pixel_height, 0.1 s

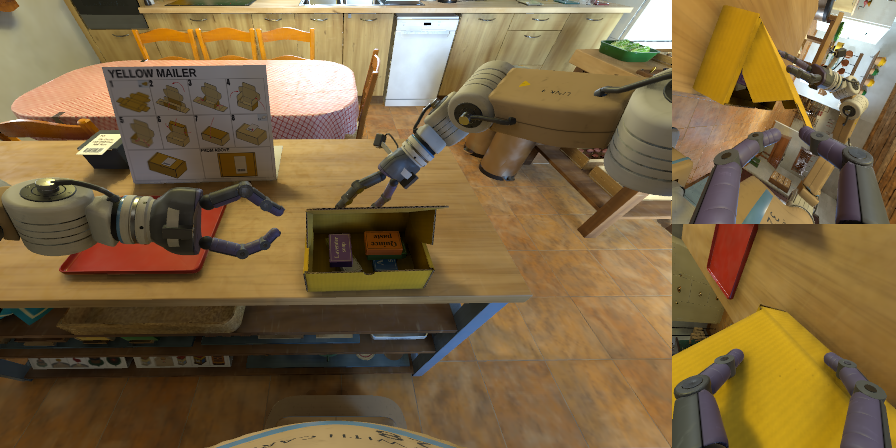R 46 379 385, -65 74 -17, 60 64 48, 94, tips 0 -55 146, 0 55 147. L -95 285 250, 91 35 24, 21 -87 45, 20, tips 0 25 145, 0 -11 144. Base. Head 0 48. Camera 481, 0 75 67, 100 0 0

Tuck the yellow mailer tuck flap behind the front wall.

R356207102500501500499t500500500i500500500 L267223224472497496501t500498502i500499503 B500500500
